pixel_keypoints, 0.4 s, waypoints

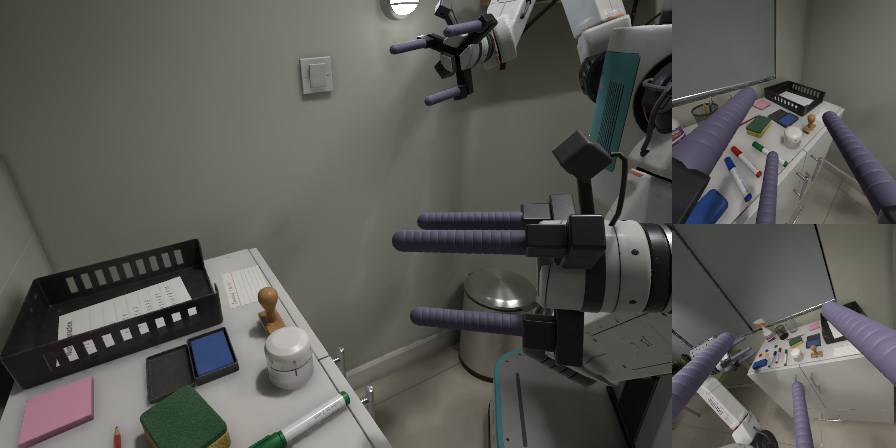R 152 -280 663, -74 39 -55, -67 -55 50, 116. L 75 32 342, -91 0 41, 31 -64 70, 90. Camera 407, -7 -91 -42

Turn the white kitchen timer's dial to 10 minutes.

R625242500619277500557238500 L659468625552505638532593612
